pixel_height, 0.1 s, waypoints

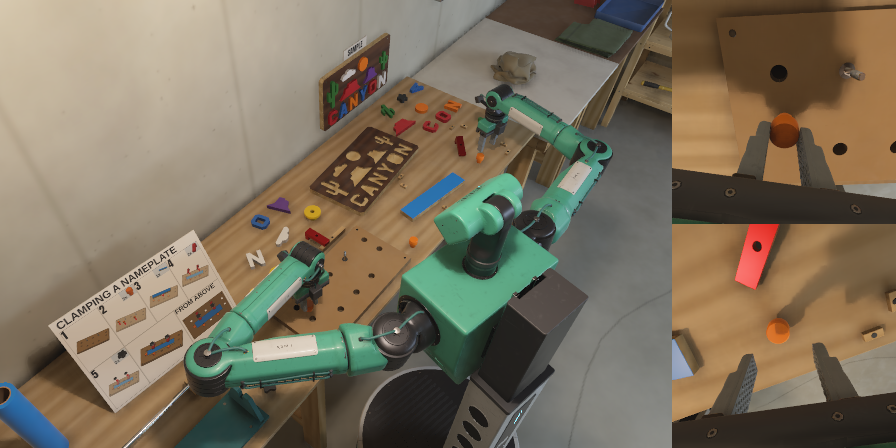R 548 1307 1543, -1 100 1, 79 0 62, 54. L -79 1310 859, -1 100 0, 78 0 62, 27. Base. Camera 1397, 0 75 66, 100 0 0

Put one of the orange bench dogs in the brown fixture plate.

R486143089 L311310063501500500473 B500500500
